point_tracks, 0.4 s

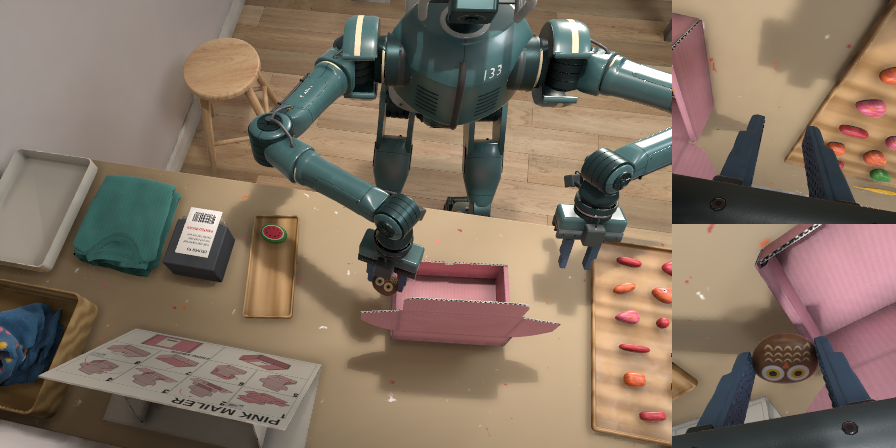R 100 110 1042, -1 59 81, 92 32 -22, 51. L 461 72 1015, 3 77 63, 99 6 -12, 33. Base. Camera 1114, -7 -44 -90
0: (391.1, 245.2, 0.945)
1: (368.7, 272.7, 1.050)
2: (402.6, 285.0, 1.034)
10: (591.3, 211.4, 0.938)
11: (588.6, 261.4, 1.011)
12: (559.5, 259.5, 1.018)
base: (0.000, 0.000, 0.000)

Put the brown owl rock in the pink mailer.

0: (427.9, 265.1, 0.960)
1: (406.9, 294.1, 1.060)
2: (434.2, 300.2, 1.051)
10: (591.2, 211.4, 0.939)
11: (588.5, 261.3, 1.011)
12: (559.4, 259.4, 1.018)
